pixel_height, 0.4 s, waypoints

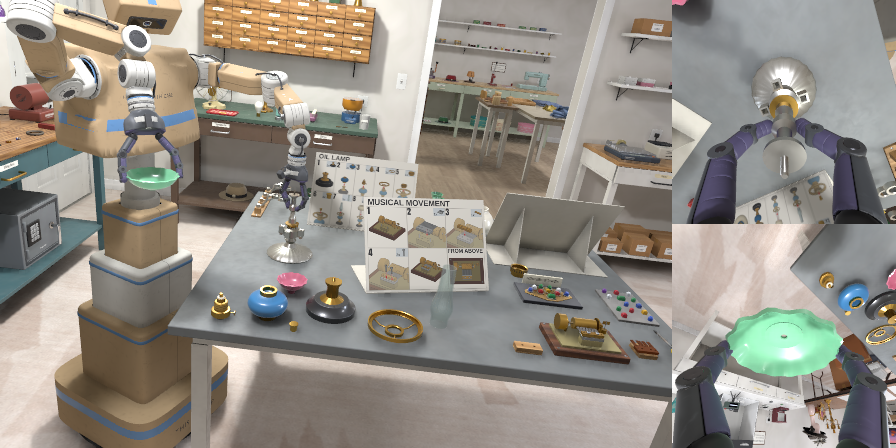R -394 375 1171, 25 90 -35, 81 1 58, 113, tips 0 -65 147, 0 65 147. L -83 587 1637, 0 100 1, -83 0 56, 21, tips 0 19 145, 0 -18 145. Base. Camera 766, 4 36 93, 99 -10 0

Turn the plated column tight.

R151174390500500500485t500511502i500484503 L292205180500607500485t500474487i500536480 B500500500
